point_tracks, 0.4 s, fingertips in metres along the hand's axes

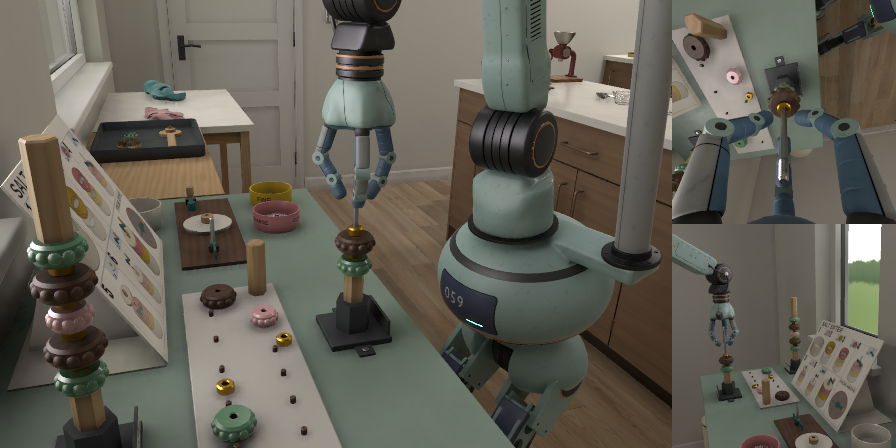R 27 -43 763, -1 93 36, 91 16 -39, 29, tips 0 -23 146, 20 11 146, -20 11 147. Camera 460, 1 -93 -37
0: (357.9, 100.4, 0.719)
1: (338.7, 188.1, 0.772)
2: (372.6, 193.3, 0.753)
3 thumb: (0.000, -0.023, 0.146)
4 index: (0.020, 0.011, 0.146)
5 middle: (-0.020, 0.011, 0.147)

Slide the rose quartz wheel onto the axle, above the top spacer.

0: (356.9, 42.5, 0.696)
1: (328.3, 136.0, 0.754)
2: (381.5, 142.2, 0.724)
3 thumb: (0.000, -0.035, 0.146)
4 index: (0.031, 0.018, 0.146)
5 middle: (-0.031, 0.018, 0.147)
